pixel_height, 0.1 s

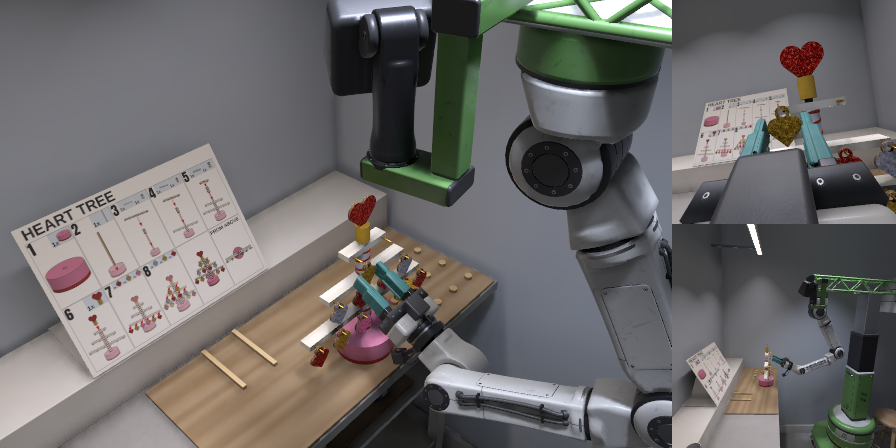R 32 716 837, -65 -42 63, 69 0 72, 43. Base. Camera 962, -3 58 81, 100 4 0

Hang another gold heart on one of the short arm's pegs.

R368275247500500500494
